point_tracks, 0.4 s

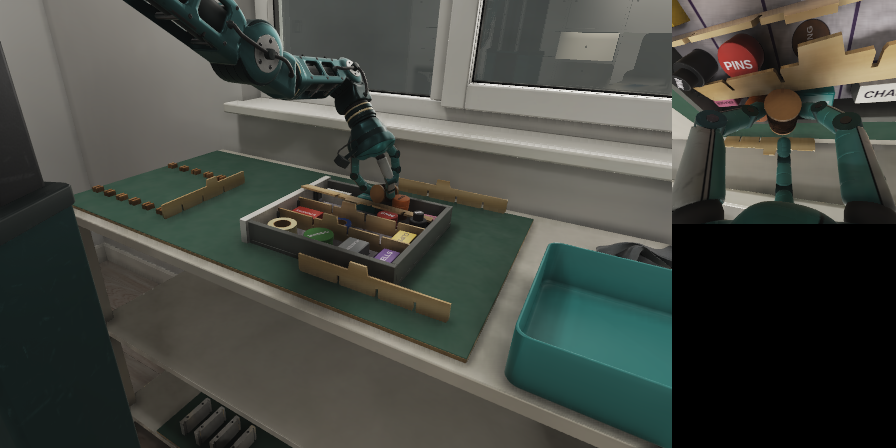R 105 -83 926, 31 77 55, -30 -47 83, 48, tips 0 -32 152, 24 14 154, -32 18 153. Base. Camera 407, 1 -90 -43
0: (368.1, 136.9, 0.859)
1: (389.3, 191.7, 0.898)
2: (376.9, 179.4, 0.954)
3: (0.000, -0.032, 0.152)
4: (0.024, 0.014, 0.154)
5: (-0.032, 0.018, 0.153)
base: (0.000, 0.000, 0.000)

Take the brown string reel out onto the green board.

0: (368.3, 135.9, 0.859)
1: (388.0, 189.2, 0.904)
2: (378.4, 179.8, 0.947)
3: (0.000, -0.024, 0.150)
4: (0.019, 0.010, 0.152)
